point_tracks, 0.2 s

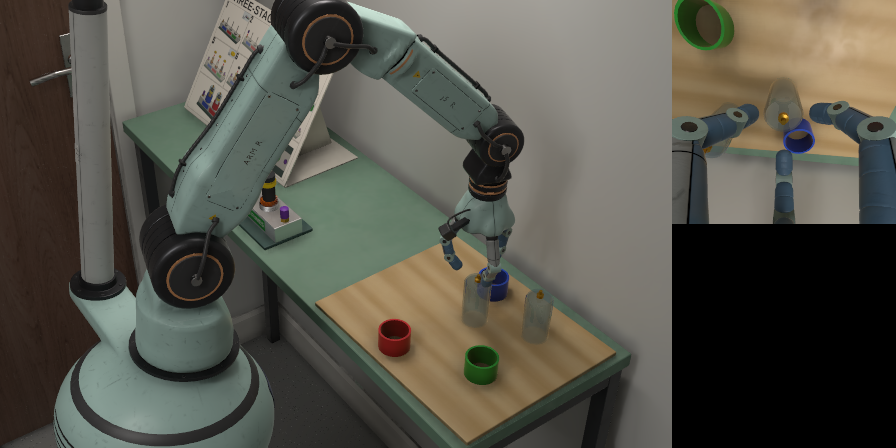R 237 69 1625, 0 81 59, -21 -58 79, 54, tips 0 -35 146, 31 17 146, -30 18 146. Base. Camera 1991, -1 -81 -59
0: (484.6, 205.6, 1.554)
1: (485.8, 278.9, 1.596)
2: (471.1, 251.6, 1.654)
3: (0.000, -0.035, 0.146)
4: (0.031, 0.017, 0.146)
5: (-0.030, 0.018, 0.146)
base: (0.000, 0.000, 0.000)

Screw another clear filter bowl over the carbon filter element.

0: (484.4, 208.3, 1.559)
1: (485.7, 281.3, 1.600)
2: (471.2, 254.2, 1.658)
